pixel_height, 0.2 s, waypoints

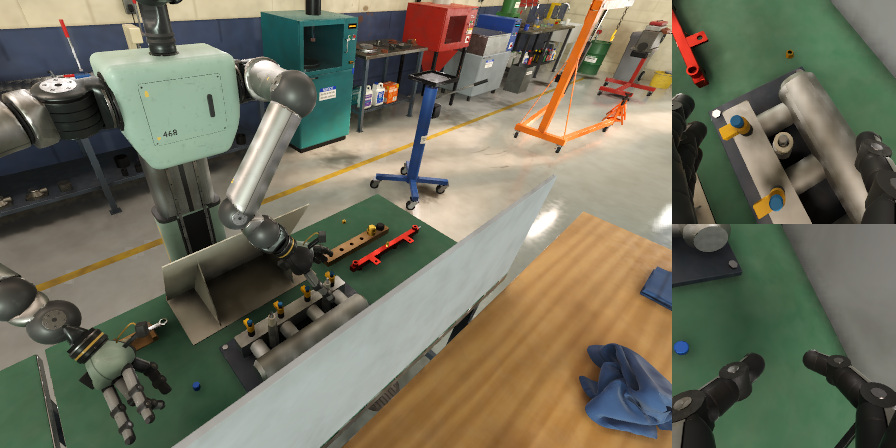R -312 691 317, 71 66 -23, 22 -51 -83, 30, tips 0 -25 144, 23 102 129, 0 23 146, -23 101 131. L 8 676 634, 65 75 13, 15 4 -99, 122, tips 0 69 147, 23 -76 146, 0 -70 148, -23 -76 146. Base. Camera 833, 3 61 79, 100 -5 0

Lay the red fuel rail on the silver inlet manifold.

R159394141500500500501t500499500i500500500m500500500r500503497 L325275156500500500504t500507498i500502501m500497499r500502501 B500500500
